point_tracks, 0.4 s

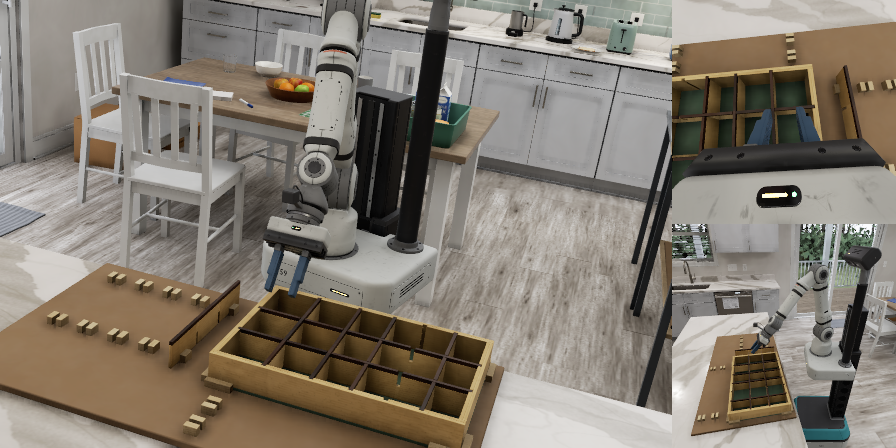R -97 113 1498, -29 92 -28, -94 -21 26, 34. Base. Camera 835, 11 -92 -38
0: (300.5, 224.9, 1.532)
1: (294.7, 290.0, 1.491)
2: (266.6, 282.9, 1.505)
base: (0.000, 0.000, 0.000)

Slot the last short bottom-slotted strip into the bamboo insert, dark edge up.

0: (251.2, 213.2, 1.560)
1: (244.2, 276.2, 1.516)
2: (217.0, 269.6, 1.531)
